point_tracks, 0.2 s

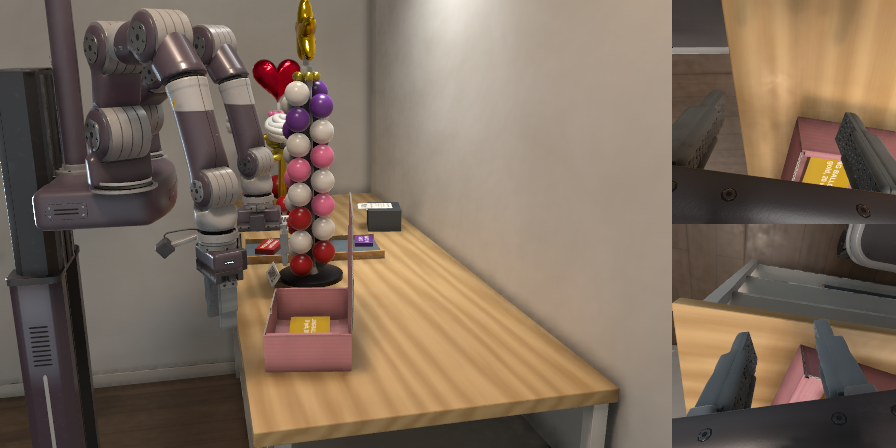R -197 157 1130, 1 97 25, -52 -21 83, 50. L -168 82 1484, 4 97 23, 100 -4 0, 94. Base. Camera 572, -1 -97 -25
0: (217.0, 247.2, 1.100)
1: (228.6, 320.4, 1.101)
2: (213.5, 307.4, 1.159)
10: (257.6, 207.5, 1.457)
11: (286.0, 258.3, 1.484)
12: (236.0, 260.2, 1.484)
base: (0.000, 0.000, 0.000)

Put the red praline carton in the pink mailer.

0: (217.0, 247.1, 1.100)
1: (228.6, 320.3, 1.101)
2: (213.6, 307.4, 1.159)
10: (244.0, 203.4, 1.505)
11: (271.1, 252.7, 1.535)
12: (222.7, 254.0, 1.534)
